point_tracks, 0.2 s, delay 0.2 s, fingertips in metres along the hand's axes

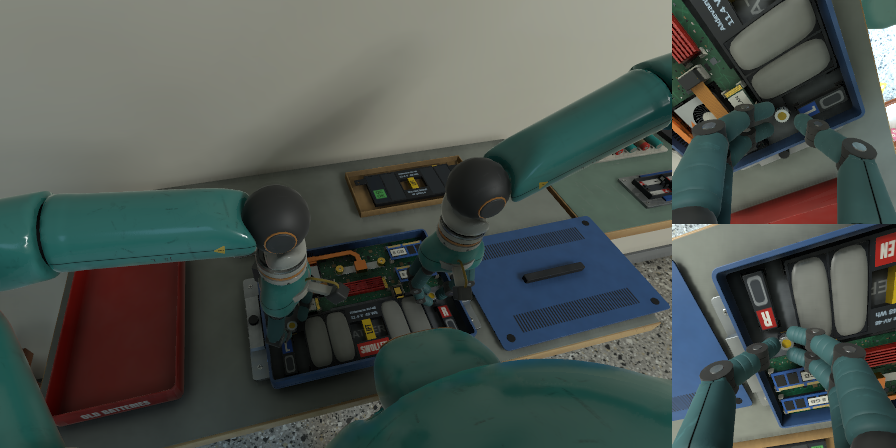R 160 112 634, -3 66 75, -100 1 -5, 5, tips 0 -12 145, 12 11 147, -12 10 146. L -68 147 587, -2 65 76, -32 71 -62, 19, tips 0 19 146, 12 -18 147, -12 -17 147. Base. Camera 592, 2 -65 -76
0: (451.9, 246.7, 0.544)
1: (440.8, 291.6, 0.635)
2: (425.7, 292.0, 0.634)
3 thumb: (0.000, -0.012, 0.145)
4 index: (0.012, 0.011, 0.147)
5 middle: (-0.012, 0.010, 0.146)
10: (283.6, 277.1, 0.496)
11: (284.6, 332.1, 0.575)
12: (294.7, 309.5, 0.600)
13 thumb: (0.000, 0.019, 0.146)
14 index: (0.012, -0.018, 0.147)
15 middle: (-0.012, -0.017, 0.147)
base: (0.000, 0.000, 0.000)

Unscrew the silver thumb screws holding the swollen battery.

0: (451.7, 246.7, 0.544)
1: (439.2, 291.7, 0.635)
2: (427.1, 292.0, 0.634)
3 thumb: (0.000, -0.007, 0.143)
4 index: (0.012, 0.007, 0.146)
5 middle: (-0.012, 0.007, 0.145)
10: (283.1, 277.8, 0.502)
11: (277.7, 327.5, 0.585)
12: (300.8, 315.0, 0.600)
14 index: (0.012, -0.017, 0.146)
15 middle: (-0.012, -0.017, 0.146)
